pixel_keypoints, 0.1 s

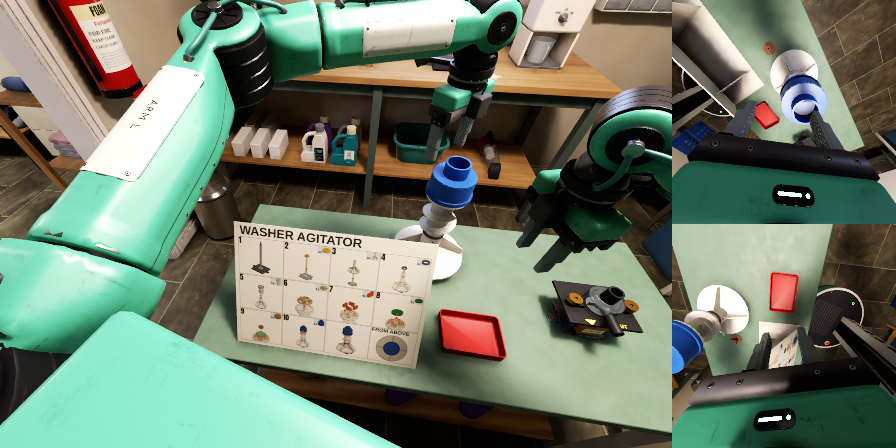R 311 45 449, 0 68 73, 12 72 -68, 38. L 221 -156 575, 0 69 73, 80 -44 41, 80. Base. Camera 701, 0 -68 -73

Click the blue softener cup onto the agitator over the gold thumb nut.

R744455500686520500708564500 L643303546637379537607402540 B500500500
